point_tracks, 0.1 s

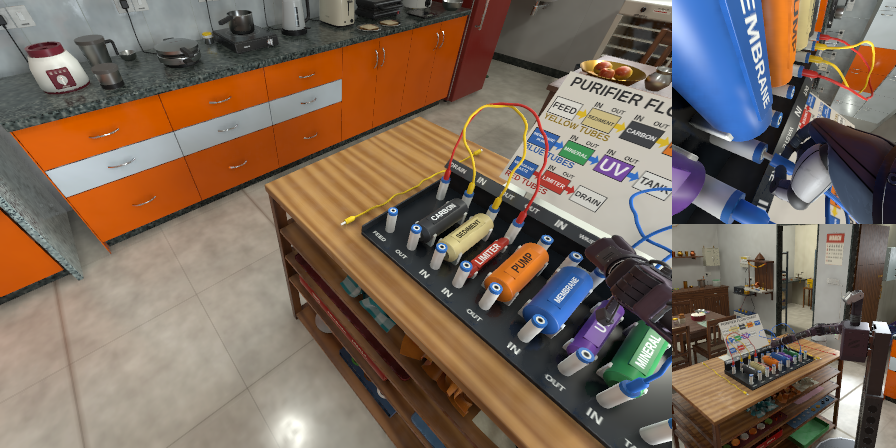R 569 79 635, 80 19 57, -31 -67 67, 3, tips 15 28 90, 15 50 92, 5 38 53, -8 36 47, -18 35 43. Base. Head 22 46. Camera 617, 0 -70 -72
0: (593.4, 253.6, 0.567)
1: (617.8, 266.0, 0.627)
2: (607.6, 257.5, 0.643)
3: (0.015, 0.028, 0.090)
4: (0.015, 0.050, 0.092)
5: (0.005, 0.038, 0.053)
6: (-0.008, 0.036, 0.047)
7: (-0.018, 0.035, 0.043)
base: (0.000, 0.000, 0.000)
head: (0.381, 0.798)

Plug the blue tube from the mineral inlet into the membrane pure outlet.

0: (588.6, 258.0, 0.569)
1: (615.2, 266.8, 0.628)
2: (606.5, 259.3, 0.641)
3: (0.017, 0.047, 0.078)
4: (0.020, 0.031, 0.077)
6: (-0.008, 0.035, 0.048)
